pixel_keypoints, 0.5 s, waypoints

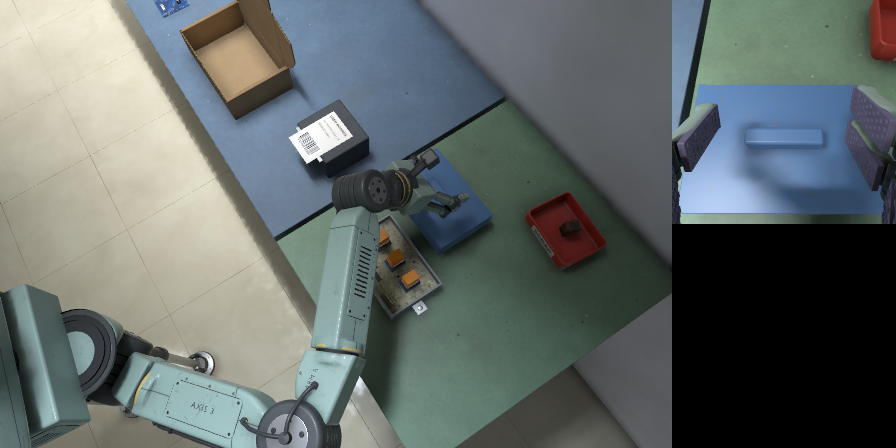R 203 -80 960, 67 -14 73, 53 77 -35, 90. Base. Camera 992, -8 -36 -93

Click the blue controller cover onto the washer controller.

R566455542584416537617478538
